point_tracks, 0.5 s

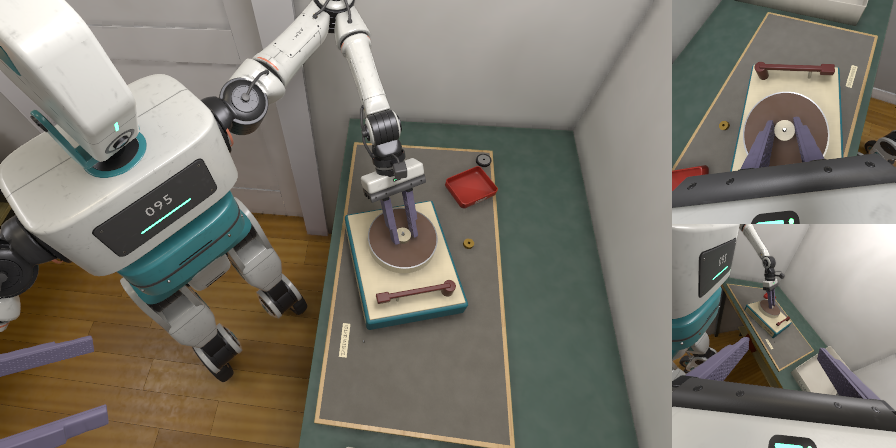R -328 205 544, 82 -13 56, 56 41 -72, 128. L 158 24 950, 25 84 48, -92 35 -15, 36. Base. Camera 963, -6 -50 -86
0: (-30.6, 412.8, 0.477)
1: (82.1, 343.0, 0.597)
2: (96.0, 419.6, 0.490)
10: (393.9, 187.6, 0.893)
11: (392.1, 237.7, 0.946)
12: (413.8, 229.1, 0.954)
base: (0.000, 0.000, 0.000)

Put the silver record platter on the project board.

10: (395.3, 178.0, 0.862)
11: (400.6, 227.5, 0.917)
12: (408.6, 224.4, 0.920)
